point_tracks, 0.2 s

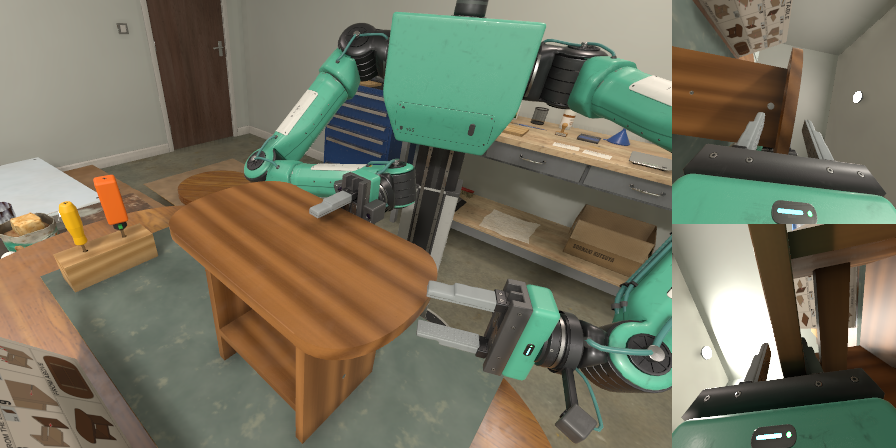R -27 1 551, -70 37 -61, -4 84 55, 41. L 117 106 427, -96 -20 20, 6 -85 -53, 56. Base. Camera 772, 6 -85 -53
0: (367.2, 198.8, 0.624)
1: (318.2, 207.1, 0.534)
2: (317.8, 239.2, 0.567)
10: (536.6, 335.5, 0.403)
11: (437.8, 286.5, 0.407)
12: (424.9, 331.1, 0.447)
base: (0.000, 0.000, 0.000)

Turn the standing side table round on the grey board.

0: (367.7, 200.8, 0.626)
1: (319.1, 208.9, 0.536)
2: (318.5, 240.6, 0.569)
10: (536.1, 336.9, 0.402)
11: (436.9, 288.0, 0.406)
12: (424.2, 332.6, 0.446)
base: (0.000, 0.000, -0.001)
